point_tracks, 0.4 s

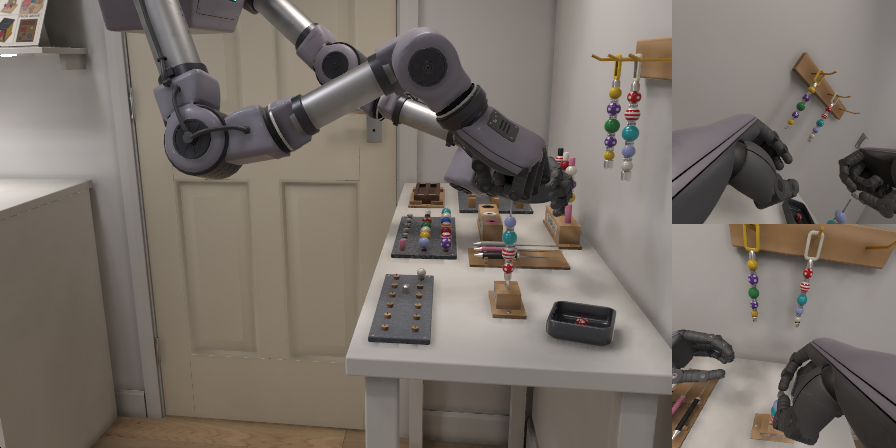R 233 -37 835, 14 76 64, 91 15 -38, 0, tips 15 35 109, 21 54 110, 5 43 68, -12 41 61, -27 38 55. L 301 -49 935, -16 43 -89, -92 25 29, 21, tips 15 -29 125, 22 -65 126, 5 -65 125, -12 -65 122, -32 -65 109. Base. Camera 338, -2 -97 -25
0: (514.1, 117.3, 0.759)
1: (502.6, 194.3, 0.839)
2: (517.9, 196.3, 0.831)
3: (0.015, 0.035, 0.109)
4: (0.021, 0.054, 0.110)
5: (0.005, 0.043, 0.068)
6: (-0.012, 0.041, 0.061)
7: (-0.027, 0.038, 0.055)
10: (528.4, 162.2, 1.041)
11: (523.5, 194.0, 0.941)
12: (551.4, 186.7, 0.929)
13: (0.015, -0.029, 0.125)
14: (0.022, -0.065, 0.126)
15: (0.005, -0.065, 0.125)
16: (-0.012, -0.065, 0.122)
17: (-0.032, -0.065, 0.109)
base: (0.000, 0.000, 0.000)

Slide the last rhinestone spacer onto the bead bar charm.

0: (514.9, 119.6, 0.760)
1: (503.4, 196.4, 0.840)
2: (519.0, 198.4, 0.833)
3: (0.016, 0.039, 0.107)
4: (0.022, 0.050, 0.108)
6: (-0.011, 0.041, 0.062)
10: (528.3, 162.3, 1.041)
11: (523.4, 194.0, 0.941)
12: (551.0, 186.8, 0.929)
13: (0.015, -0.030, 0.124)
14: (0.022, -0.065, 0.125)
16: (-0.013, -0.065, 0.122)
